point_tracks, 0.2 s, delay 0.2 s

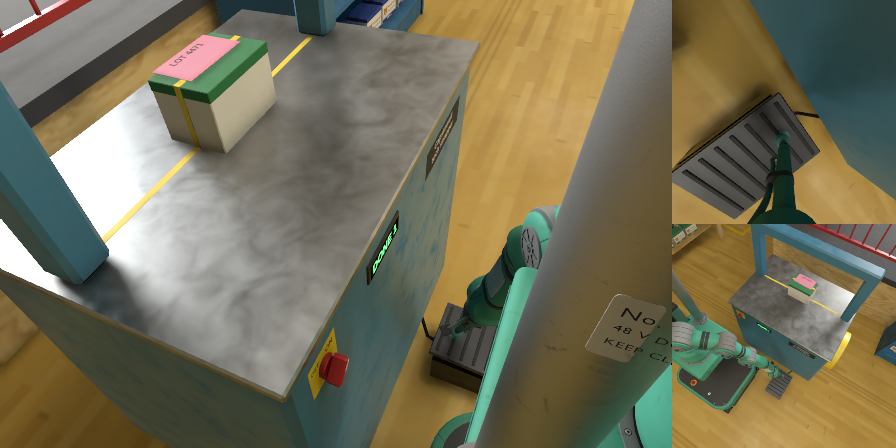R 305 286 1269, -3 43 90, -62 -72 32, 40. Camera 1247, -8 -68 -73
0: (465.4, 321.9, 1.160)
1: (460.8, 342.6, 1.259)
2: (444.8, 324.3, 1.278)

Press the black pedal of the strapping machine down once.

0: (467.6, 320.8, 1.148)
1: (462.7, 341.7, 1.247)
2: (446.4, 323.2, 1.266)
